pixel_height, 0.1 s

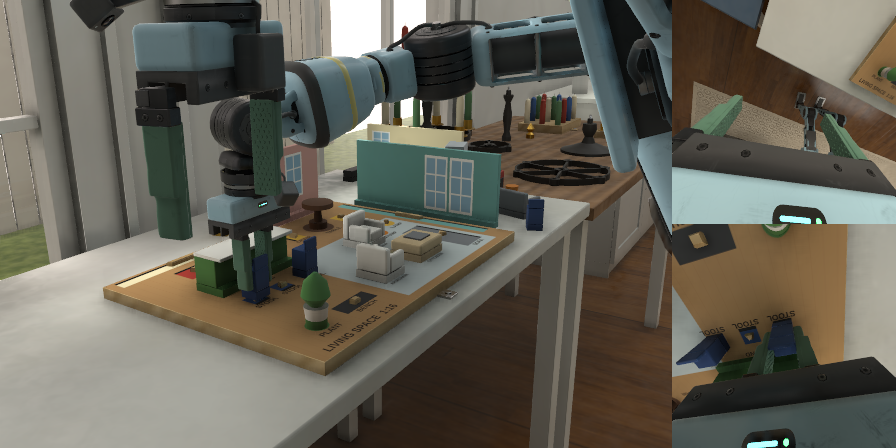R -121 341 863, 1 100 -1, -59 0 -81, 27. L -82 123 468, 0 100 -1, 41 1 91, 110. Base. Camera 393, -1 30 95, 100 3 0

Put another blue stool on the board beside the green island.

R254280045500500500490 L225197269 B500500500
